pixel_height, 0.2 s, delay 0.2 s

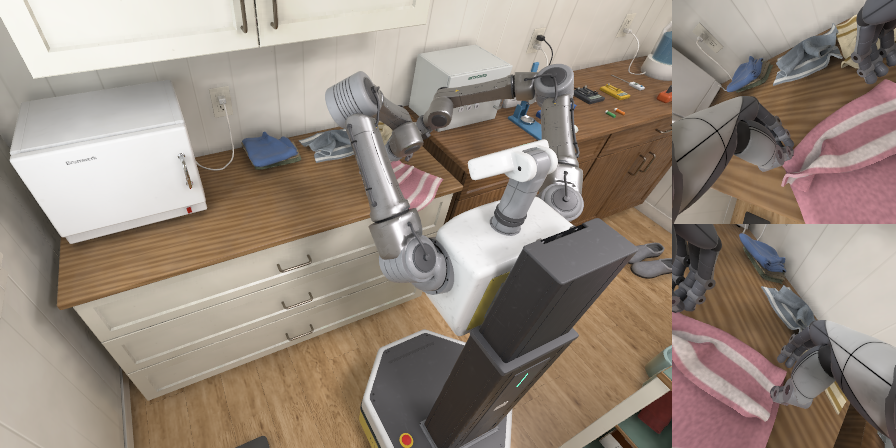R 265 863 1231, 0 100 0, -83 0 55, 40, tips 14 23 134, 25 78 136, 7 79 136, -11 79 131. L 162 863 1086, 4 100 -2, 82 -5 -57, 0, tips 18 -47 132, 24 -58 134, 6 -59 134, -11 -61 132. Base. Camera 1375, 2 71 71, 100 -3 0

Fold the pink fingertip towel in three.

R398155508500500500501t500500500i500500500r500500500 L375179509499497499502t499506502i501498501m500499501r500500500 B500500500
